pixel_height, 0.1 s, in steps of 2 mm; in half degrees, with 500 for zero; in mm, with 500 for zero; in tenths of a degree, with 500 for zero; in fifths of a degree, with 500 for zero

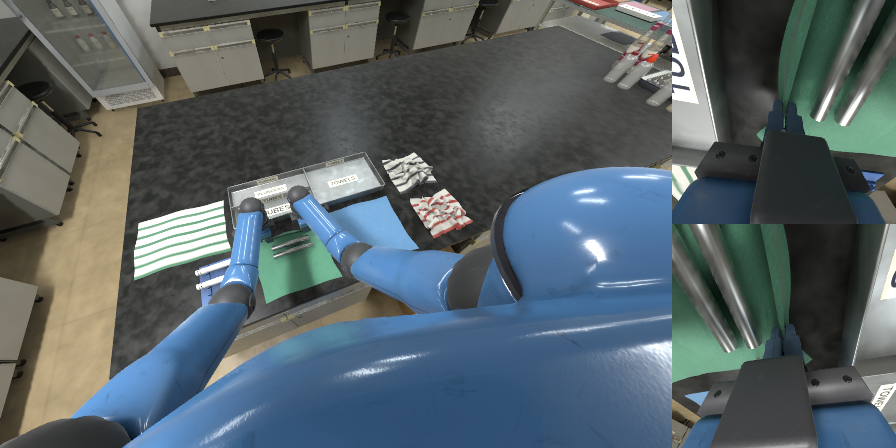R -129 826 475, -1 100 2, -35 -2 94, 8. L -276 826 424, -1 100 2, 35 2 -93, 8. Base. Head -21 59. Camera 1624, 0 86 51, 100 0 0

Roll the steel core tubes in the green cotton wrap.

R304226404504500501498 L268238404504500501498 B500500500
